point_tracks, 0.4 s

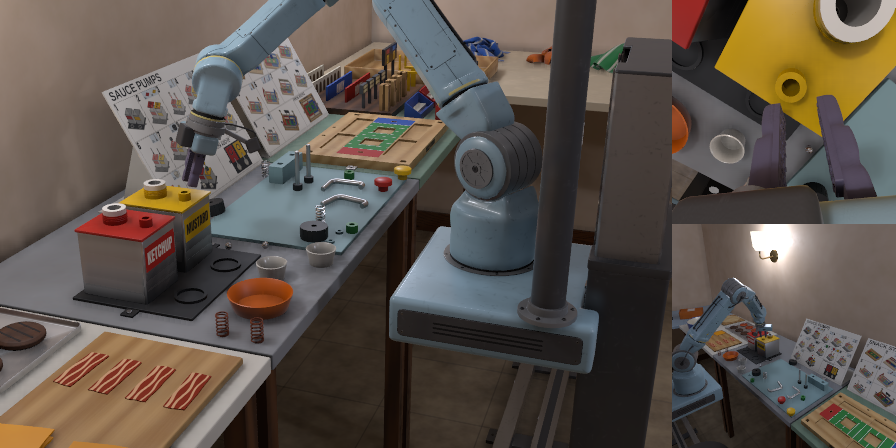R -256 -80 1603, -27 93 25, -44 -35 83, 21. Base. Camera 688, -1 -93 -38
0: (207.6, 113.6, 1.574)
1: (195.1, 181.7, 1.586)
2: (188.0, 174.6, 1.620)
base: (0.000, 0.000, 0.000)

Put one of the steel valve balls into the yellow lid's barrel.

0: (233.2, 119.3, 1.640)
1: (228.2, 185.7, 1.647)
2: (214.0, 180.5, 1.672)
